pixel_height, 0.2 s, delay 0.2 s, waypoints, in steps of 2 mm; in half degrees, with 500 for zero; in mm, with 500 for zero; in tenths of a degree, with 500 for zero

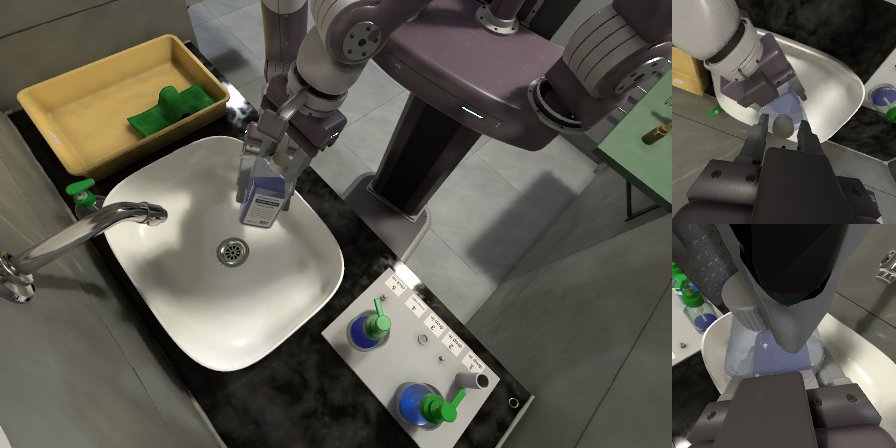R -64 506 270, -13 47 -87, -95 -32 -2, 67. L -31 404 285, -31 95 -9, 73 17 -67, 43. Base. Camera 1476, 11 90 41, 99 -13 0

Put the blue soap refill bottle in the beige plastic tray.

R259196487500500499495 L288144552506482502500 B500500500
